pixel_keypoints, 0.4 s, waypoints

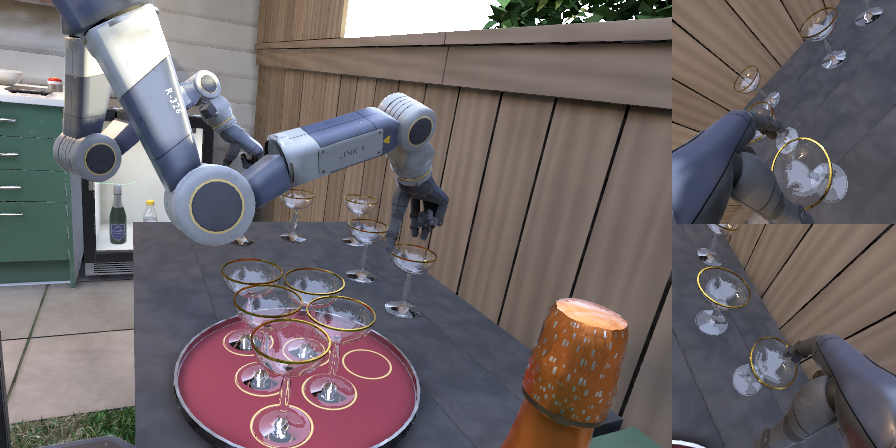R 124 26 826, -13 95 30, 57 -17 80, 96, tips 15 -12 123, 24 106 124, 6 107 125, -10 40 66, -22 39 59. L -222 -101 1133, -13 95 29, -98 -8 -19, 96, tips 15 12 123, 24 -105 124, 7 -106 126, -10 -40 66, -22 -39 60. Base. Camera 1141, 13 -95 -30

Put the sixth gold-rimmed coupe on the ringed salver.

R591428568570531564585508568t500500500i499500500r500500500l500500500 L412363500385433501430440499t500500500i500500500m500499500r500500500l500500499 B500500500
